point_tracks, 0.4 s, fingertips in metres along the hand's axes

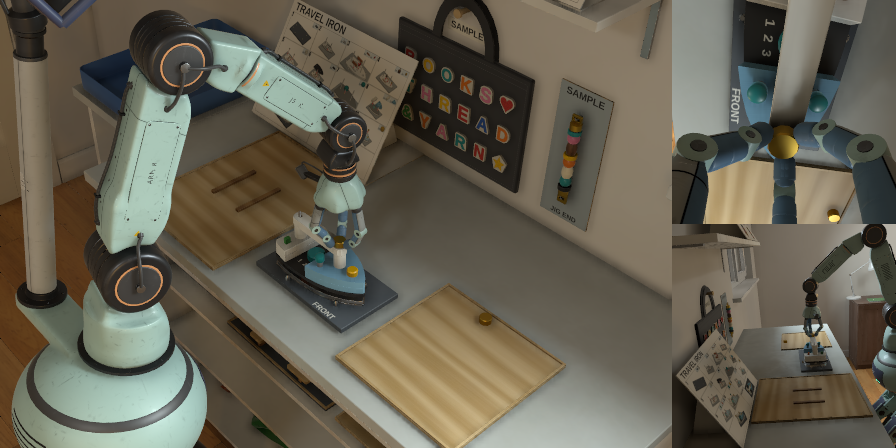R 7 27 1774, 0 78 62, 93 -23 28, 20, tips 0 -18 147, 15 8 146, -15 9 146. Base. Camera 1261, 0 -78 -62
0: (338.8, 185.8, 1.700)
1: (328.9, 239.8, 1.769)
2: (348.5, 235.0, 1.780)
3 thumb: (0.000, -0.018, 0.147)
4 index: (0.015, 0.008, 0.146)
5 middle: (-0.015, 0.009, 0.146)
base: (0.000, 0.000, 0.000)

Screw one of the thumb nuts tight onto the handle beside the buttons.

0: (338.6, 184.9, 1.700)
1: (331.9, 236.7, 1.774)
2: (345.1, 236.8, 1.774)
3 thumb: (0.000, -0.008, 0.143)
4 index: (0.005, 0.001, 0.140)
5 middle: (-0.006, 0.002, 0.141)
